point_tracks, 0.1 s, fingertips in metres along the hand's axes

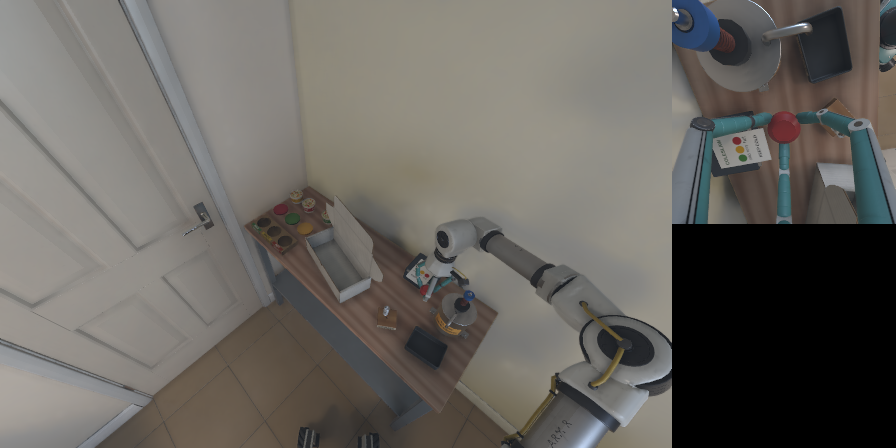R 314 230 903, 1 68 73, -100 5 -4, 37, tips 0 -24 198, 21 12 198, -22 13 199. Base. Camera 975, -1 -68 -74
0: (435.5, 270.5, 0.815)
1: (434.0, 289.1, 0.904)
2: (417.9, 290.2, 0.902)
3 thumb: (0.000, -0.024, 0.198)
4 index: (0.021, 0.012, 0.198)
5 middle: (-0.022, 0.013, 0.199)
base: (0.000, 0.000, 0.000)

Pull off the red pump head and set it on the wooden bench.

0: (423.6, 280.6, 0.875)
1: (421.0, 296.9, 0.964)
2: (410.0, 297.9, 0.962)
3 thumb: (0.000, -0.004, 0.193)
4 index: (-0.004, -0.002, 0.189)
5 middle: (0.005, -0.003, 0.189)
base: (0.000, 0.000, 0.001)
